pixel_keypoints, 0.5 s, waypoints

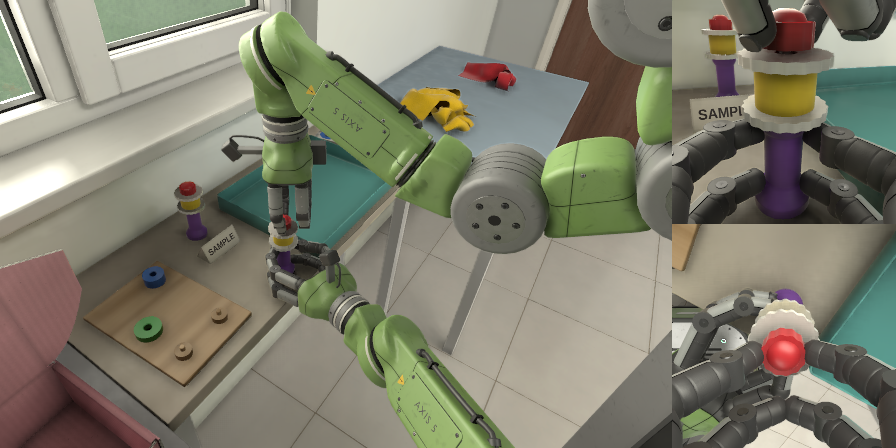R -66 -8 671, 1 76 65, 1 -65 76, 21, tips 18 -18 146, 18 19 146, -18 6 142, -18 -5 142. L -84 55 721, -63 -45 63, 77 -38 51, 17, tips 18 16 146, 18 -17 145, -18 -19 146, -18 18 146. Base. Camera 548, 6 -76 -65

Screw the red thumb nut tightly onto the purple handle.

R451390500457503498457476503t500497501i500503501m500503500r500498500 L494607500454544495444552505t501468481i499545468m499546470r499457473 B500500500
